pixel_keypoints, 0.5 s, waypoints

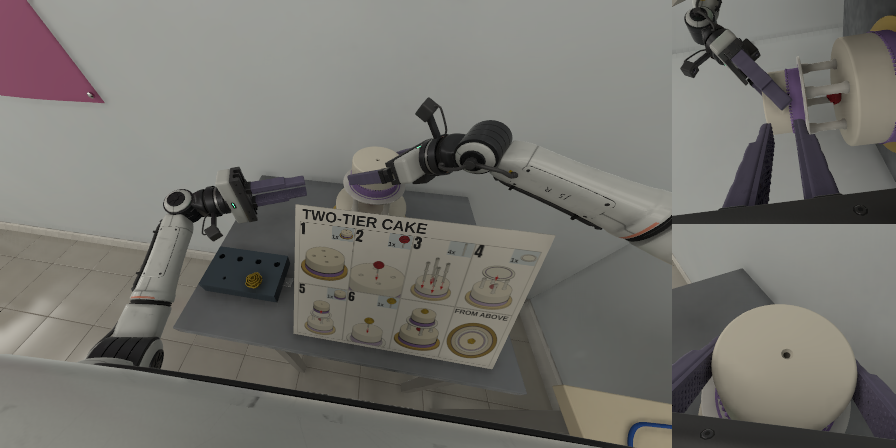R 91 -139 563, -51 -9 86, 77 -50 41, 120. L -84 -88 528, 97 -19 12, 3 63 78, 22. Base. Camera 548, 0 -63 -77

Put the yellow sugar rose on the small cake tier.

R573407500514436497554401503 L412456499465453499462432499 B499500500
